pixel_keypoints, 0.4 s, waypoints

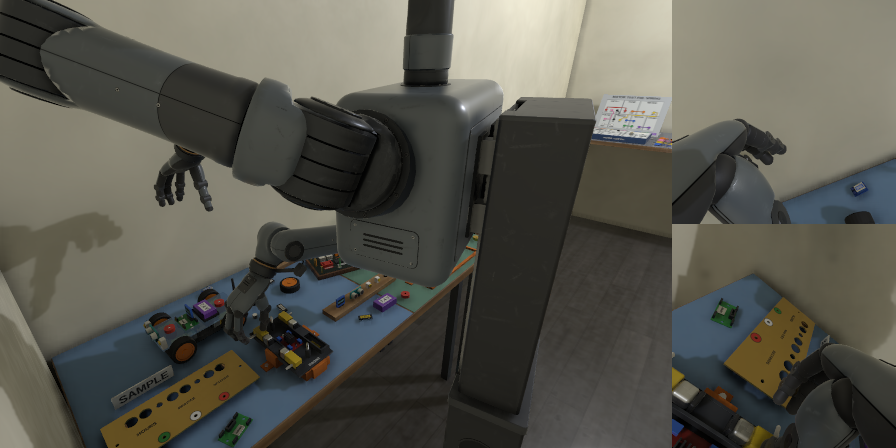R -193 247 839, 4 90 44, -73 32 -60, 34, tips 16 18 124, 25 69 125, 6 69 125, -13 40 67. L -341 -52 860, 3 91 42, 86 19 -48, 96, tips 17 13 122, 29 -106 123, 6 -107 125, -18 -107 121. Base. Camera 632, -4 -91 -42

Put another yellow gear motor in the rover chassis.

R409601511424659503409671515t500516498i500500500m500500500r500500500 L343392501371473501339461501 B500500500
